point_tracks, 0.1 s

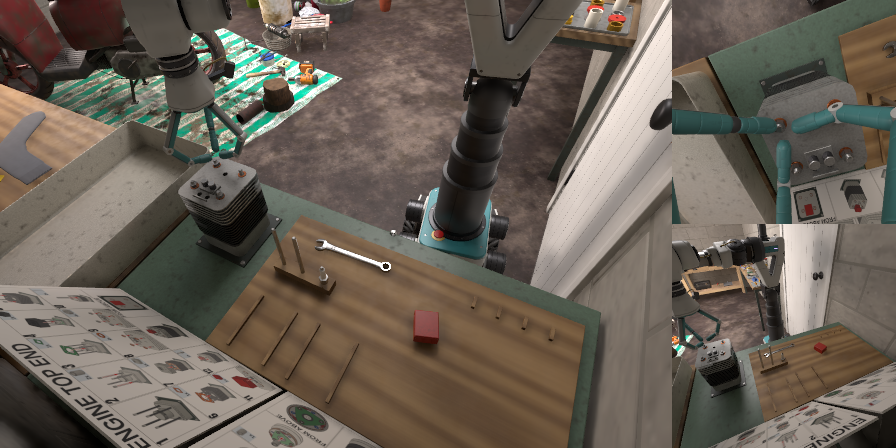R -237 -123 753, 7 63 78, 20 75 -63, 18, tips 0 -15 167, 13 8 167, -13 8 167. Base. Camera 662, -7 -62 -78
0: (198.0, 112.3, 0.660)
1: (218.9, 156.9, 0.765)
2: (218.9, 168.9, 0.741)
3: (0.000, -0.015, 0.167)
4: (0.013, 0.008, 0.167)
5: (-0.013, 0.008, 0.167)
base: (0.000, 0.000, 0.000)

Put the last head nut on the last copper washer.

0: (219.5, 106.8, 0.640)
1: (236.3, 153.1, 0.746)
2: (240.5, 165.9, 0.720)
3: (0.000, -0.017, 0.167)
4: (0.015, 0.009, 0.167)
5: (-0.015, 0.009, 0.167)
